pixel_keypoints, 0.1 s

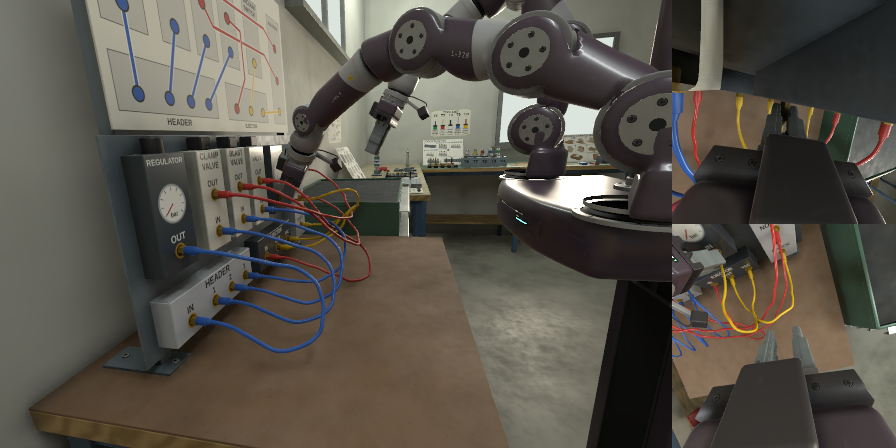R 100 -204 895, -39 88 28, 34 -15 93, 25. L -125 -71 851, -32 69 65, 17 -63 76, 11. Base. Camera 330, -4 -97 -25

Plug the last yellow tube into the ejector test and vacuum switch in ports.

R555323500533386500537388500 L464401500453455495450461505 B500500500
